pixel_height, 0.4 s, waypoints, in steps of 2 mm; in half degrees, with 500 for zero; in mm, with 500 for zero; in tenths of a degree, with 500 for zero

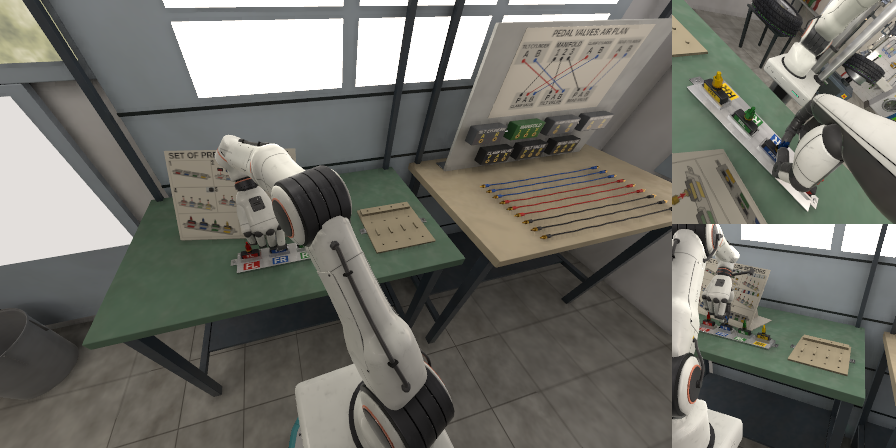R -190 578 502, 1 100 1, 50 0 -87, 0, tips 25 51 154, 26 81 156, 9 64 89, -14 61 79, -31 60 72. Base. Camera 1492, 0 70 72, 100 0 0

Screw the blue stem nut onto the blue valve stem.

R275243456499535502500t500500499i500499500m500500500r500500500l501499501 B500500500
